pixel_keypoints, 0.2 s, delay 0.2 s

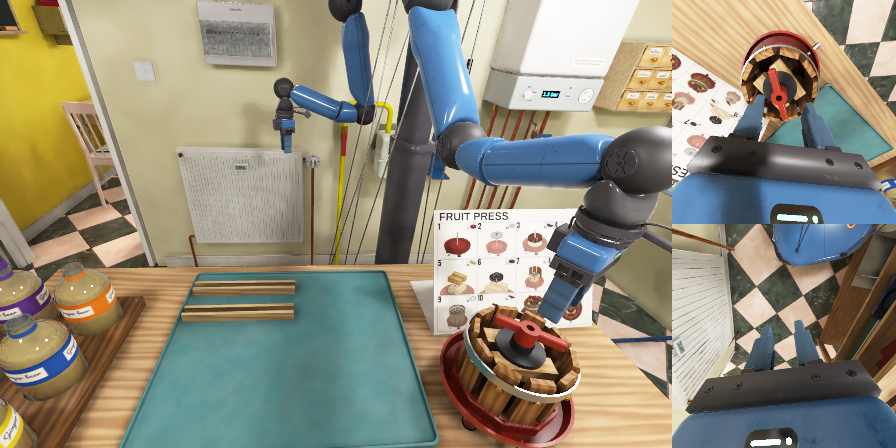R -199 -303 1257, -5 85 53, 41 50 -76, 30. L 338 119 470, -4 85 53, -83 26 -49, 52. Base. Camera 617, 5 -85 -53

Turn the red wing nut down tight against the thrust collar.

R449341500 L762516497 B500500500
